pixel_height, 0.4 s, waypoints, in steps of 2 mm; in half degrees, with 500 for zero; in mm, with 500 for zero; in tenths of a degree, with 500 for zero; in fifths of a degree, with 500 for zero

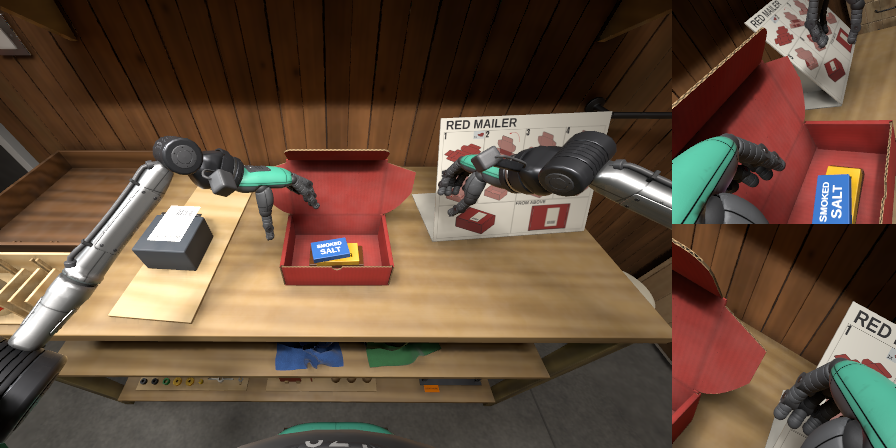R 228 357 403, -23 97 13, -7 -15 99, 38, tips 15 20 125, 21 73 126, 4 73 125, -12 74 122, -27 76 109. L -86 375 371, 26 96 -8, -74 15 -65, 95, tips 15 8 124, 21 -102 125, 4 -102 125, -13 -102 122, -27 -98 105. Base. Head 0 45. Camera 1402, 0 73 69, 100 0 0

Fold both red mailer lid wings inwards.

R437177536487513527499t500500500i500500500r500500500l500500500 L259195536486445479499t500500500i500500500m500500500r500500500l498496498 B500500500
